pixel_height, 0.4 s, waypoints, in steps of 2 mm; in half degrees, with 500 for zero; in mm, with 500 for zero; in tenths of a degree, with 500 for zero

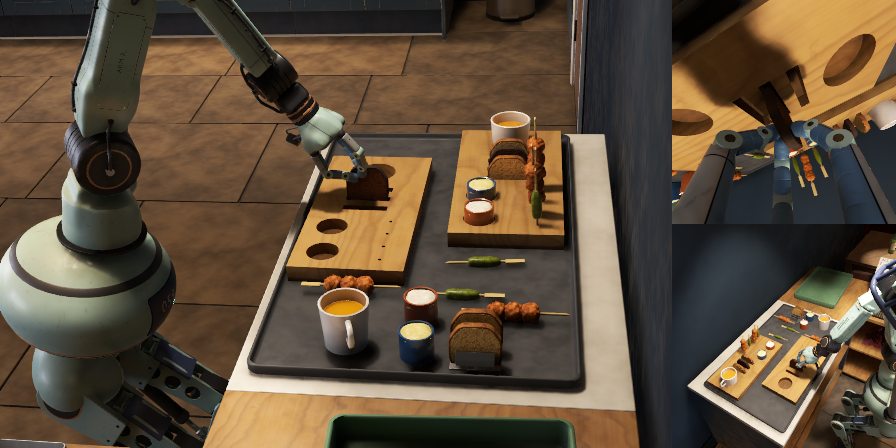R -23 936 1833, 59 81 -4, 76 -53 39, 10, tips 0 -12 145, 16 8 147, -8 2 145. Base. Camera 1837, -4 50 87, 100 7 0

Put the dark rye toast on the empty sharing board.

R357178442500500500490t500502498i490495495m506502498 B500500500
